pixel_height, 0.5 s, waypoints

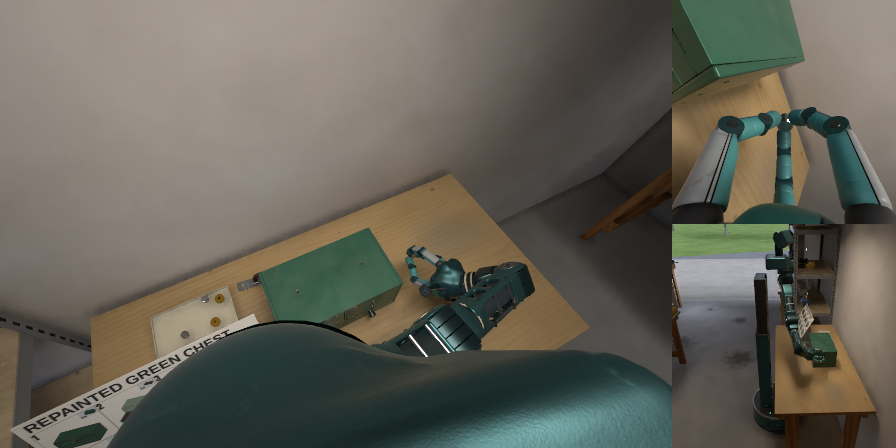R 203 731 368, -55 40 73, 50 -54 67, 13, tips 0 -13 151, 13 7 151, -14 8 152. Base. Head -26 57. Camera 876, 0 84 54, 100 0 0

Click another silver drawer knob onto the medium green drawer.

R401306099543509485509t500527483i468481473m533481474 B500500500
